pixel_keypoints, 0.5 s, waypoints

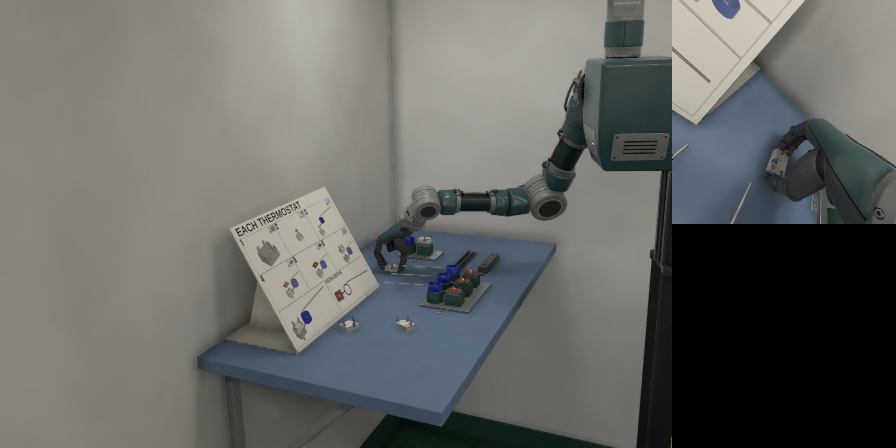R 159 114 1877, 10 91 40, -87 -12 49, 36, tips 15 21 125, 24 72 126, 6 72 125, -10 42 56, -22 42 51. Base. Camera 642, -5 -96 -27

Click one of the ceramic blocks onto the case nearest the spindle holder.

R554488497567548499543546493t500494500i500506500m500507500r500499506l501497505 B500500500
